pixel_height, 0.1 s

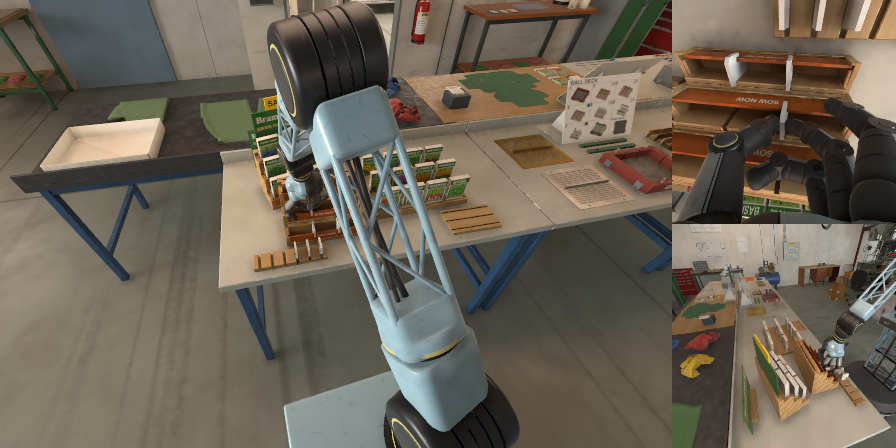R -90 727 771, 6 96 28, -98 11 -18, 2, tips 0 -15 177, 30 60 178, 0 10 174, -30 -25 119. Base. Camera 859, 0 73 68, 100 0 0

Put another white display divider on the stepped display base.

R309204132500500500506t500496499i500500500m500503500r500500501 B500500500
